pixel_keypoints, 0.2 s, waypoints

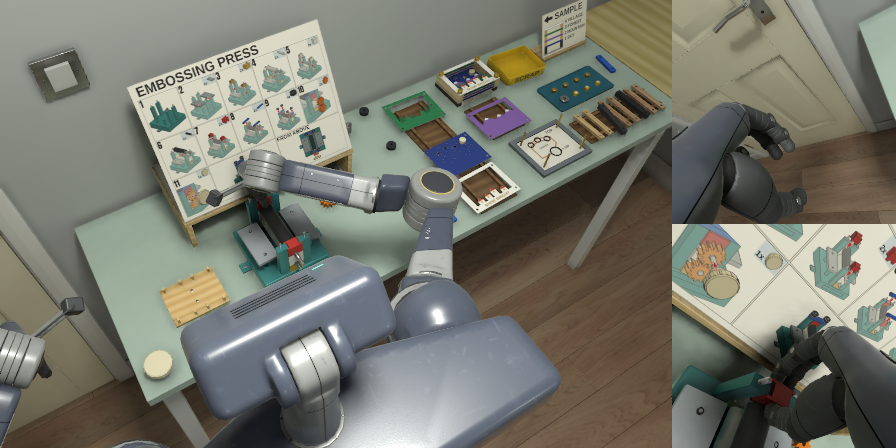R -161 -59 1283, 15 52 84, -45 -72 53, 18, tips 15 29 125, 24 61 126, 7 63 125, -10 43 56, -22 41 51. L -495 227 976, 0 59 81, 78 51 -37, 37, tips 15 -20 124, 24 -72 125, 6 -73 125, -10 -40 66, -21 -39 59. Base. Camera 1124, 0 -59 -81

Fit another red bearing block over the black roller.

R410408499429469499421447501t500496500i500504500m500504500r500500500l501500501 L168654500210717501192689499t500500500i500501500m500500500r500499499l501500499 B500500500
